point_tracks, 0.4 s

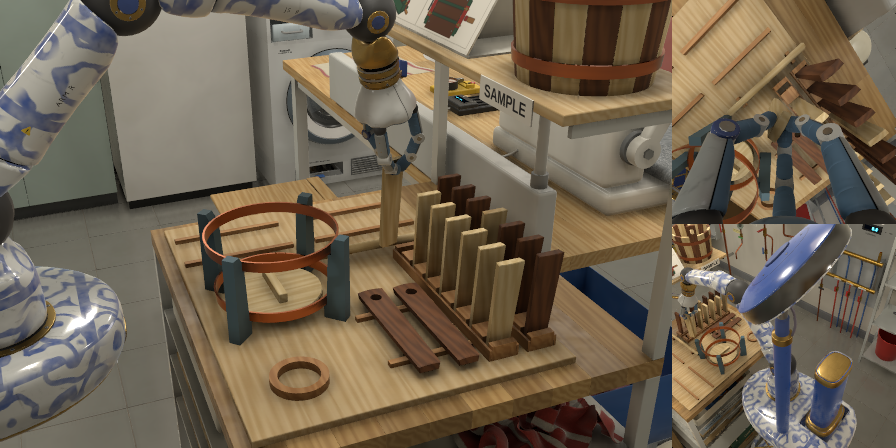R 92 -93 1255, 19 76 62, 65 37 -66, 6, tips 0 -18 146, 6 5 145, -6 4 145. Base. Camera 1565, -2 -90 -44
0: (382.6, 96.0, 1.180)
1: (388.8, 160.2, 1.263)
2: (400.5, 165.6, 1.246)
3: (0.000, -0.018, 0.146)
4: (0.006, 0.005, 0.145)
5: (-0.006, 0.004, 0.145)
base: (0.000, 0.000, 0.000)

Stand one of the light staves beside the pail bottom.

0: (363.0, 59.7, 1.150)
1: (354.7, 130.6, 1.228)
2: (367.9, 131.6, 1.226)
3: (0.000, -0.001, 0.138)
4: (-0.007, -0.009, 0.134)
5: (0.007, -0.008, 0.135)
